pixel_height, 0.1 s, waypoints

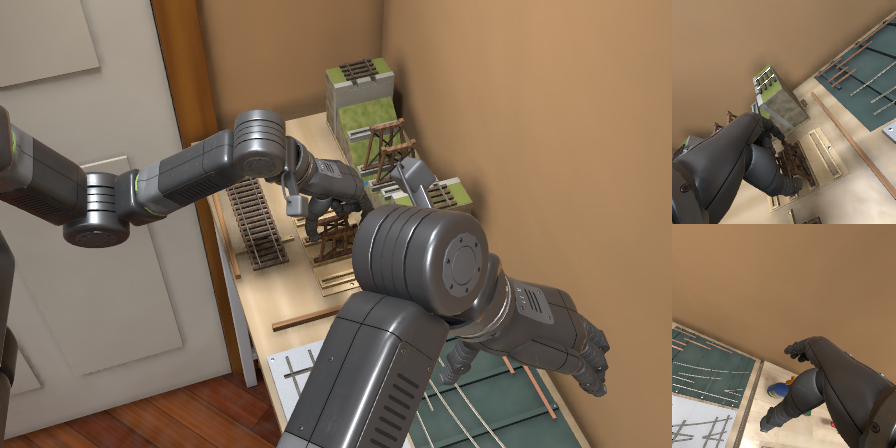R 154 604 351, 0 100 0, 99 0 15, 96, tips 15 -12 123, 21 106 124, 4 106 125, -13 107 122, -28 104 102. L -2 891 758, 0 100 0, -94 0 -33, 43, tips 15 -6 125, 15 -86 126, 6 -43 74, -10 -40 66, -21 -39 59. Base. Camera 964, -1 76 65, 100 1 0

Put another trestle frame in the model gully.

R513364360t500500500 L339228070501500501488t500494500i500507500m500500499r500500499l500499499 B499501500
